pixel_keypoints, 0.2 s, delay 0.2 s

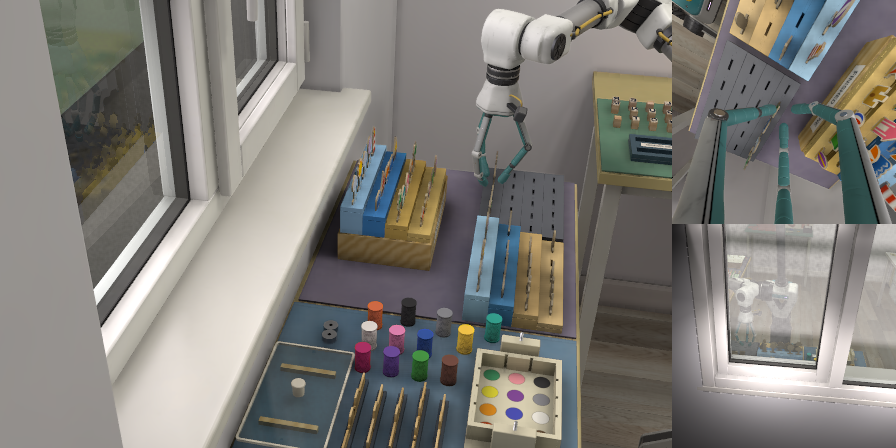R 303 -92 1703, -1 85 53, -98 -12 18, 27, tips 0 -20 199, 17 10 200, -17 10 200. Base. Camera 937, 0 -84 -54

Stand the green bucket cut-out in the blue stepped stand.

R657380531664461530638457530t500500500i500500500m500500500 B500500500
